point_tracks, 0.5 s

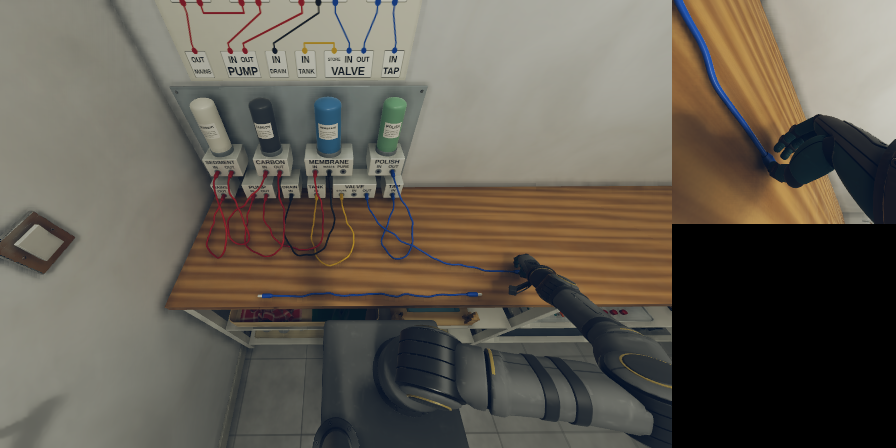R 625 156 760, 40 45 80, 11 -89 44, 13, tips 13 28 103, 20 54 105, 5 53 104. Base. Head 0 52. Camera 1538, 0 -62 -79
0: (529.8, 257.4, 0.664)
1: (520.5, 273.6, 0.753)
2: (518.1, 264.1, 0.767)
3: (0.013, 0.028, 0.103)
4: (0.020, 0.054, 0.105)
5: (0.005, 0.053, 0.104)
base: (0.000, 0.000, 0.000)
head: (-0.001, 0.909)

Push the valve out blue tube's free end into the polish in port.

0: (526.7, 259.1, 0.673)
1: (518.4, 276.9, 0.759)
2: (515.2, 263.8, 0.779)
3: (0.013, 0.018, 0.106)
4: (0.020, 0.056, 0.105)
5: (0.005, 0.057, 0.106)
